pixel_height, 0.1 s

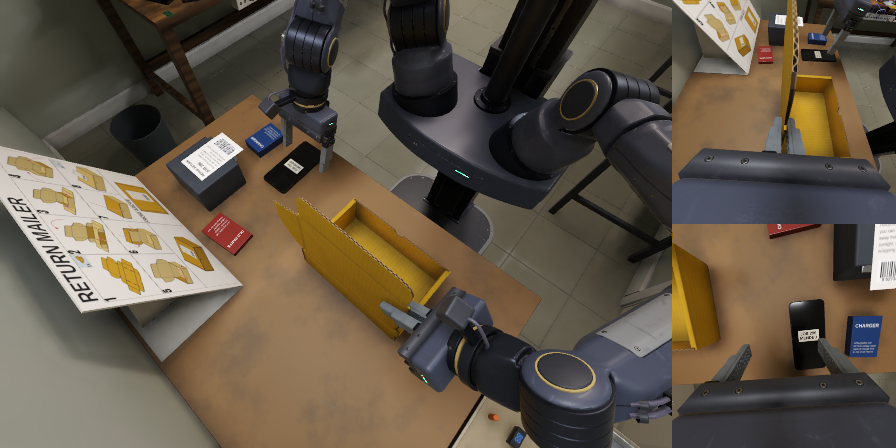R -74 545 459, -13 98 -14, -75 -1 66, 96. L 74 477 116, -54 64 54, 71 0 71, 6. Base. Camera 643, -1 88 47, 100 2 0

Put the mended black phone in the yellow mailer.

R292148077512498488500 L391306164500500500494
